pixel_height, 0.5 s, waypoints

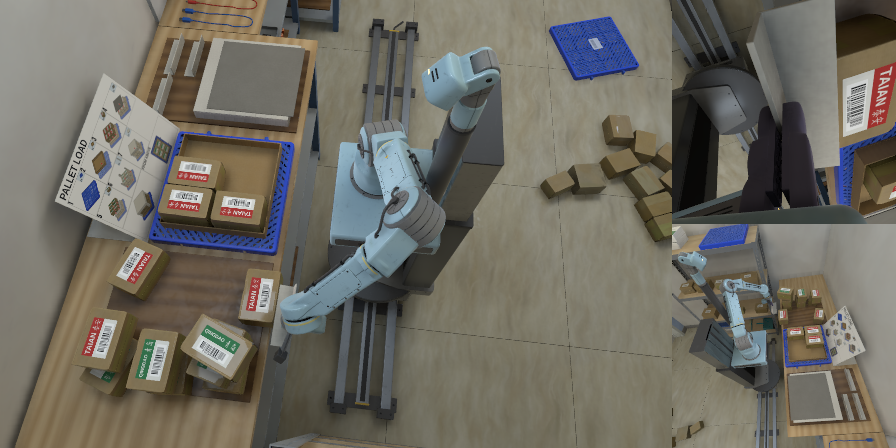R -113 1231 242, -22 97 6, -97 -23 11, 2. Base. Camera 1391, 0 92 39, 100 0 0

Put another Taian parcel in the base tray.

R290331062497500474498
